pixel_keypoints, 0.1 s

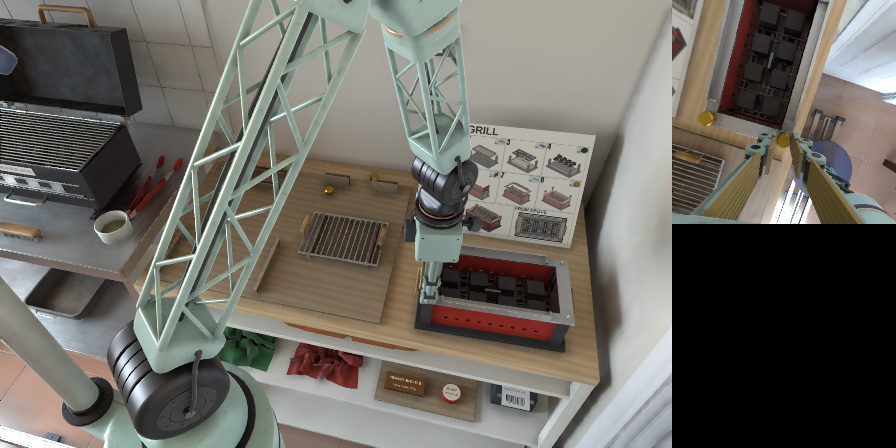R 204 143 1108, 5 69 72, -8 73 -68, 27. Base. Camera 1054, -5 -69 -72

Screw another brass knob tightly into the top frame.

R594543500591590491589600509 B500500500
